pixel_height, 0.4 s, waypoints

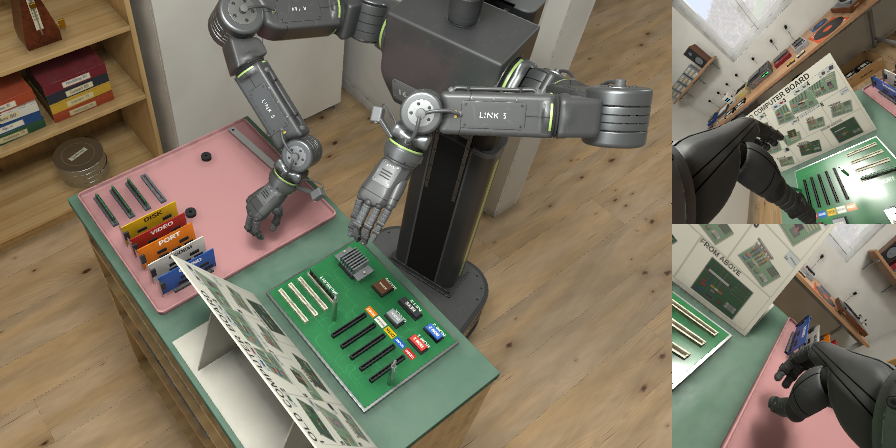R -100 1130 888, 1 100 1, -85 1 -53, 18, tips 12 24 104, 20 55 105, 5 54 105, -8 34 55, -18 33 50. L 98 872 724, 0 100 0, 61 0 80, 81, tips 13 10 103, 18 -89 104, 3 -90 105, -11 -90 102, -24 -88 86. Base. Camera 1202, 3 78 63, 100 -4 0

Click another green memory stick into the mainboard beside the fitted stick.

R212189068500494500500t500500500i500500500m500500500r500500500l500500500 L370214330500500500500
